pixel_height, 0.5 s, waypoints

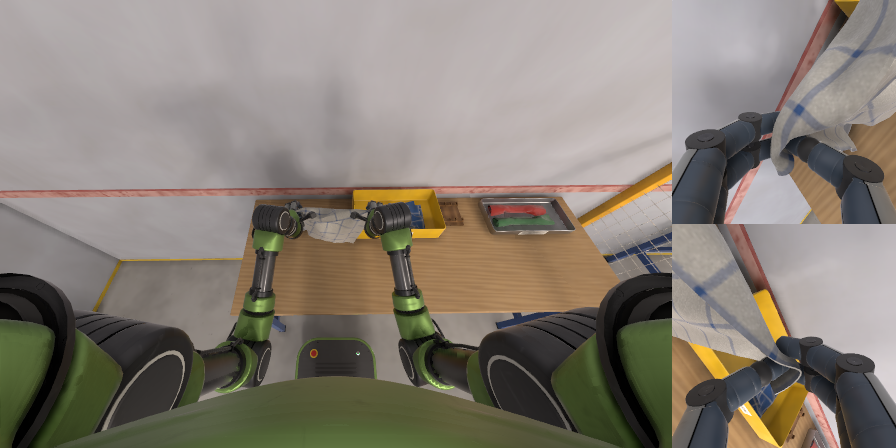R 126 657 468, 1 54 84, 29 -81 51, 0, tips 0 -2 141, 12 2 144, -12 4 144. L -137 663 469, 2 54 84, 35 79 -51, 0, tips 0 4 141, 12 -7 144, -12 -7 143. Base. Head 0 58. Camera 978, 0 85 53, 100 0 0

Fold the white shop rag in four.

R370209318501497498500t500519488i500485491m500483491 L297209319500499502500t500480488i500516492m500515493 B500500500
